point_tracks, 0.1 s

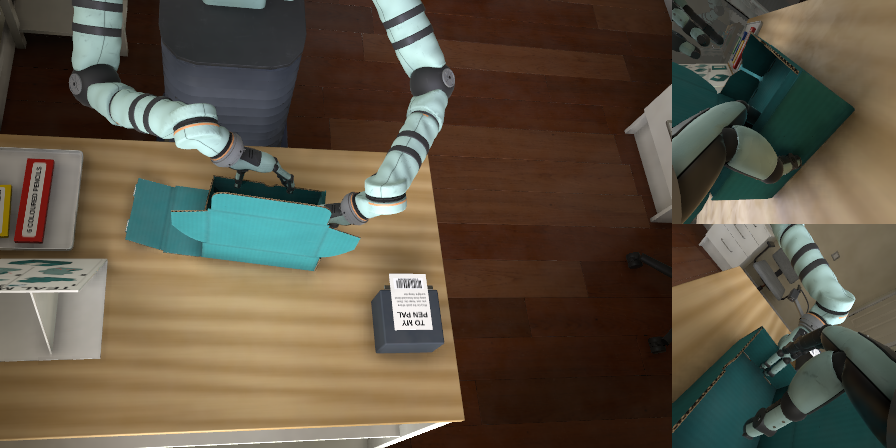R -139 -75 1229, 0 55 83, 100 2 -1, 81, tips 13 -10 103, 18 85 105, 4 89 105. L -38 19 1324, -21 55 81, 98 12 17, 3, tips 13 -31 103, 17 -47 104, 4 -48 102. Base. Camera 1221, 19 -41 -89
0: (256.3, 143.0, 1.129)
1: (236.6, 183.4, 1.230)
2: (288.7, 184.6, 1.229)
3: (0.013, -0.010, 0.103)
4: (0.018, 0.085, 0.105)
5: (0.004, 0.089, 0.105)
10: (328.0, 198.4, 1.227)
11: (322.1, 232.8, 1.326)
12: (311.1, 231.5, 1.322)
13: (0.013, -0.031, 0.103)
14: (0.017, -0.047, 0.104)
15: (0.004, -0.048, 0.102)
base: (0.000, 0.000, 0.000)

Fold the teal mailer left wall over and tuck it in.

0: (271.5, 142.2, 1.145)
1: (251.8, 182.9, 1.246)
2: (303.4, 180.4, 1.247)
3: (0.013, -0.011, 0.103)
4: (0.018, 0.089, 0.104)
5: (0.004, 0.090, 0.105)
10: (331.1, 190.9, 1.237)
11: (324.6, 224.9, 1.336)
12: (315.2, 224.4, 1.332)
13: (0.016, -0.060, 0.087)
14: (0.017, -0.029, 0.095)
15: (0.004, -0.041, 0.099)
